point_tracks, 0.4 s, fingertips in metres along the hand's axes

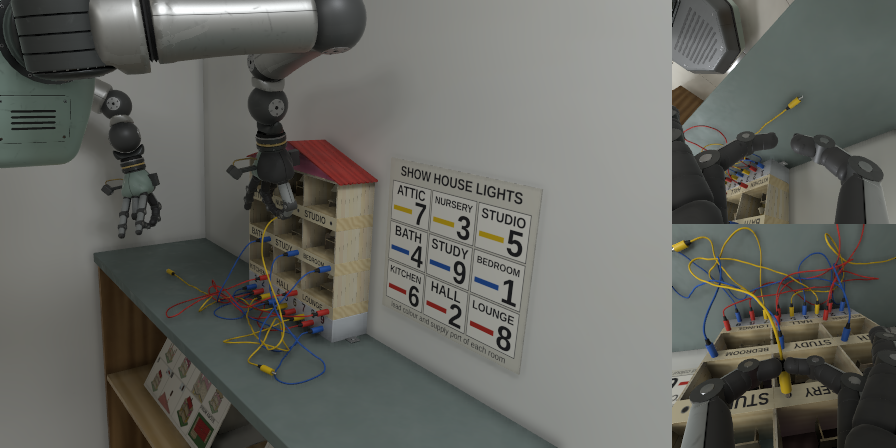R -118 -15 1249, 4 91 42, -58 -32 75, 1, tips 0 -11 128, 23 90 138, 0 8 130, -23 93 137. L -470 8 1543, 22 96 19, 17 -23 96, 12, tips 0 16 129, 23 -102 129, 0 -14 131, -23 -103 129. Base. Camera 542, 4 -97 -25
0: (272.2, 160.1, 1.199)
1: (280.0, 217.2, 1.241)
2: (274.8, 214.0, 1.257)
3 thumb: (0.000, -0.011, 0.128)
4 index: (0.023, 0.090, 0.138)
5 middle: (0.000, 0.008, 0.130)
6 ring: (-0.023, 0.093, 0.137)
10: (136.7, 180.4, 1.520)
11: (152.9, 224.8, 1.558)
12: (147.1, 227.7, 1.528)
13 thumb: (0.000, 0.016, 0.129)
14 index: (0.023, -0.102, 0.129)
15 middle: (0.000, -0.014, 0.131)
16 ring: (-0.023, -0.103, 0.129)
base: (0.000, 0.000, 0.000)

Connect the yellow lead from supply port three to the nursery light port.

0: (274.7, 162.9, 1.206)
1: (282.2, 219.5, 1.249)
2: (277.2, 216.4, 1.264)
3 thumb: (0.000, -0.010, 0.128)
5 middle: (0.000, 0.006, 0.129)
6 ring: (-0.023, 0.095, 0.135)
10: (136.8, 180.4, 1.520)
11: (152.9, 224.8, 1.558)
12: (147.2, 227.7, 1.528)
15 middle: (0.000, -0.013, 0.131)
16 ring: (-0.023, -0.102, 0.129)
